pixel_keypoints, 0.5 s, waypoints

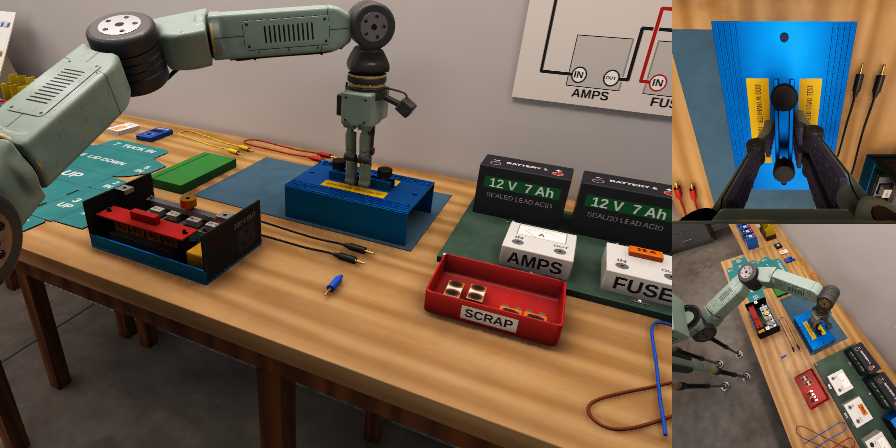R 46 -92 895, -3 89 45, -45 40 -80, 22. Base. Camera 1209, 3 -89 -45

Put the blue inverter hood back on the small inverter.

R525255456524360450519365468 B500500500
